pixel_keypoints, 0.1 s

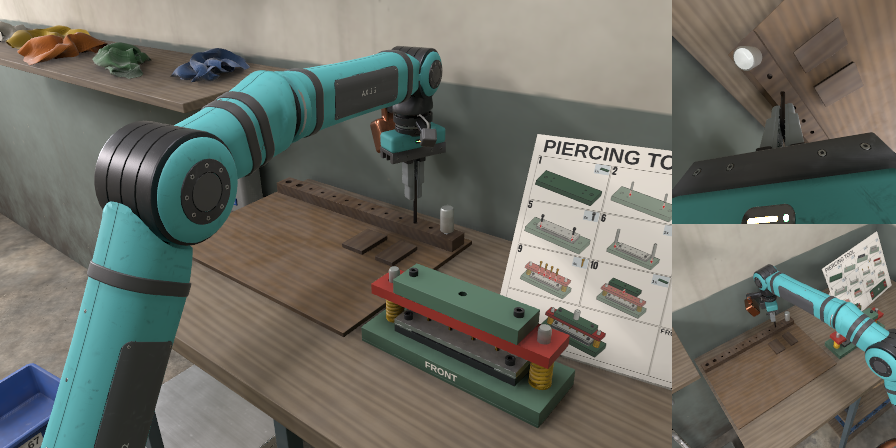R 145 -61 1160, 6 89 45, -91 24 -35, 5. Base. Camera 572, -6 -89 -45

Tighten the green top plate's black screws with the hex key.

R575364503580453502571456503 B500500500
